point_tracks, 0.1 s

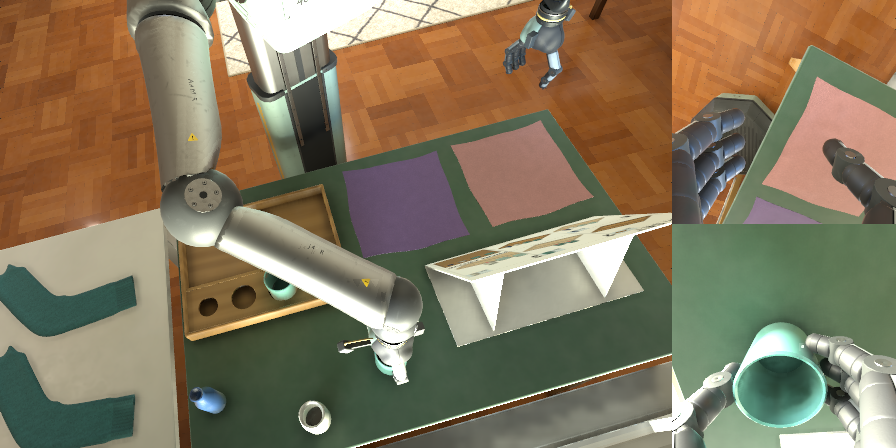R 108 255 857, 9 49 87, -26 -83 49, 64, tips 0 -44 145, 23 27 147, 0 38 147, -23 30 147. L 476 -371 1058, 10 50 86, 57 68 -46, 68, tips 0 44 145, 23 -42 146, 0 -42 146, -23 -42 146. Base. Camera 933, -9 -49 -87
0: (390.9, 335.2, 0.753)
1: (396.2, 372.3, 0.836)
2: (382.6, 330.9, 0.878)
3: (0.000, -0.044, 0.145)
4: (0.023, 0.027, 0.147)
5: (0.000, 0.038, 0.147)
6: (-0.023, 0.030, 0.147)
10: (544.6, 28.5, 0.955)
11: (543.1, 81.3, 1.038)
12: (515.3, 62.7, 1.078)
13: (0.000, 0.044, 0.145)
14: (0.023, -0.042, 0.146)
15: (0.000, -0.042, 0.146)
16: (-0.023, -0.042, 0.146)
base: (0.000, 0.000, 0.000)

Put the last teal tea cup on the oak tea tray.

0: (390.9, 335.3, 0.753)
1: (394.7, 367.7, 0.841)
2: (384.1, 335.4, 0.873)
3: (0.000, -0.030, 0.143)
4: (0.023, 0.022, 0.145)
5: (0.000, 0.031, 0.146)
6: (-0.023, 0.022, 0.145)
10: (544.5, 28.5, 0.954)
11: (543.0, 81.2, 1.038)
12: (515.2, 62.7, 1.078)
14: (0.023, -0.042, 0.147)
15: (0.000, -0.042, 0.147)
16: (-0.023, -0.042, 0.147)
